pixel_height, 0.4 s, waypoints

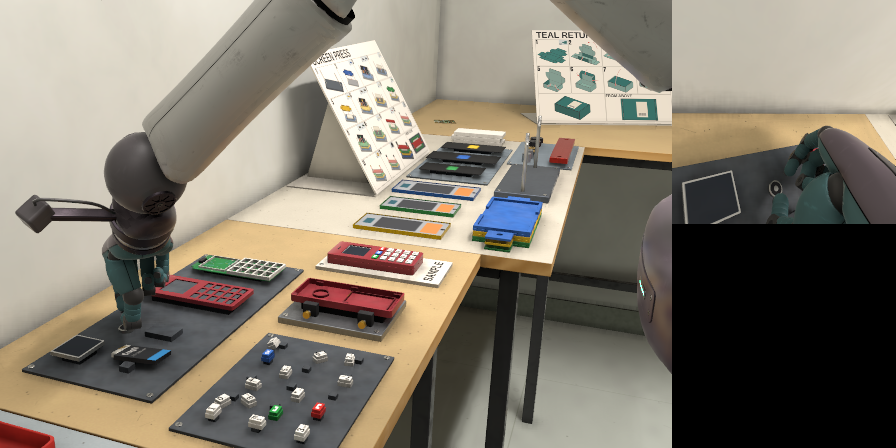R -239 373 760, -1 100 2, -40 -3 92, 10, tips 17 29 107, 18 65 107, 6 44 74, -10 40 66, -22 39 60. Base. Camera 385, 0 31 95, 100 -1 0

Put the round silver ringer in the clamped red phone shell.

R129330000497500499501t500499500i500500499m500501500r501500500l500500500
